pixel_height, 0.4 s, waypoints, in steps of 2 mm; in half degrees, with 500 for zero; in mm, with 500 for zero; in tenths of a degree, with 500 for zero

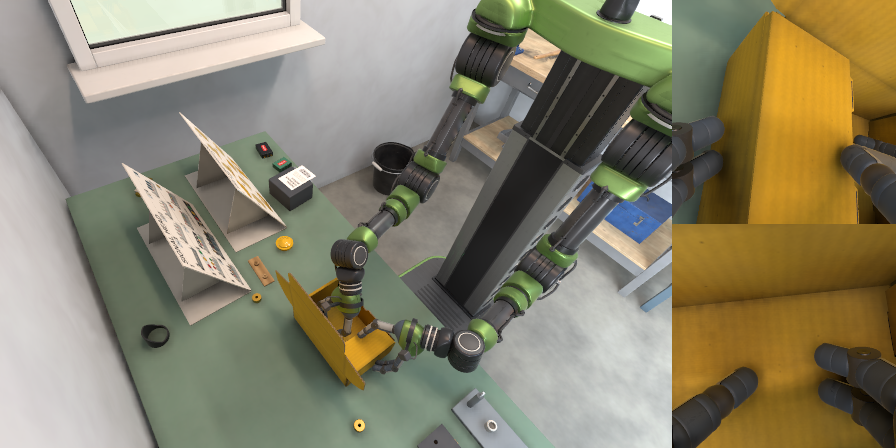R 59 1008 474, -36 91 -20, -59 -6 81, 35, tips 0 -25 144, 12 27 146, -12 28 144. L 166 954 387, -75 66 -3, -51 -55 66, 73, tips 0 45 146, 12 -45 147, -12 -46 147. Base. Camera 1829, 6 76 64, 100 -8 0

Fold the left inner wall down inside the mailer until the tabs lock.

R328326405500500499503t500497501i500500500m500499502 L369351431455496480485t500492499i500508499m500509499
